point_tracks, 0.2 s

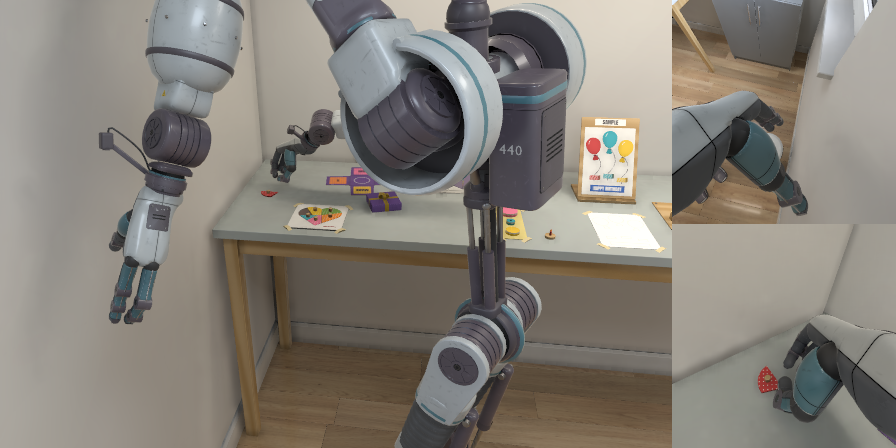R -190 -143 1926, -37 90 23, -45 -39 80, 6, tips 24 39 133, 27 77 135, 9 54 93. L -358 88 979, -55 62 56, -28 -76 58, 119, tips 21 14 152, 30 -130 154, 6 -130 154. Base. Camera 788, -2 -89 -45
0: (289.5, 144.6, 1.899)
1: (278.1, 180.3, 1.916)
2: (275.1, 177.6, 1.937)
3: (0.024, 0.039, 0.133)
4: (0.027, 0.077, 0.135)
5: (0.009, 0.054, 0.093)
10: (145.4, 231.8, 0.912)
11: (115.8, 243.4, 1.019)
12: (121.3, 312.2, 0.938)
13: (0.021, 0.014, 0.152)
14: (0.030, -0.130, 0.154)
15: (0.006, -0.130, 0.154)
base: (0.000, 0.000, 0.000)

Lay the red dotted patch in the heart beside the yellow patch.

0: (281.7, 149.9, 1.895)
1: (270.5, 185.6, 1.912)
2: (267.6, 182.9, 1.933)
3: (0.025, 0.039, 0.133)
5: (0.008, 0.054, 0.093)
10: (145.2, 231.8, 0.912)
11: (115.6, 243.4, 1.019)
12: (121.1, 312.2, 0.938)
